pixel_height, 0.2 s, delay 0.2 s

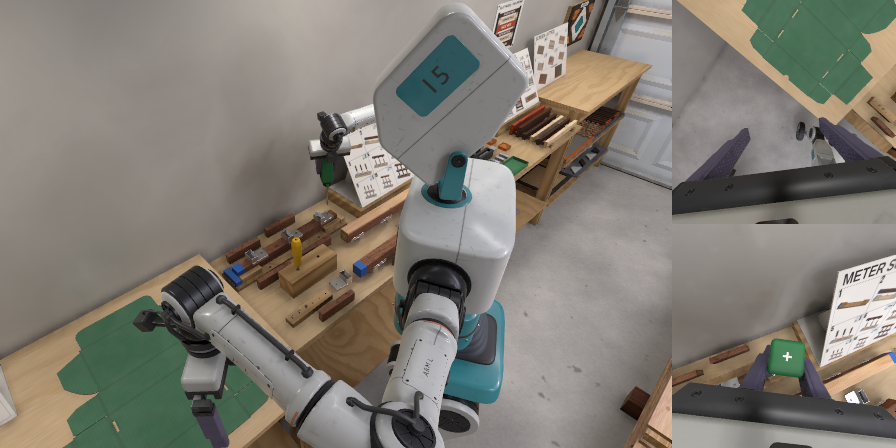R -41 773 1218, -11 86 49, 97 0 23, 42. L -184 662 340, 0 100 0, -2 0 100, 128. Base. Camera 1020, 0 64 77, 100 1 0

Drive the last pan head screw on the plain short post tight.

R325169244500500500490 L228397358 B500500500
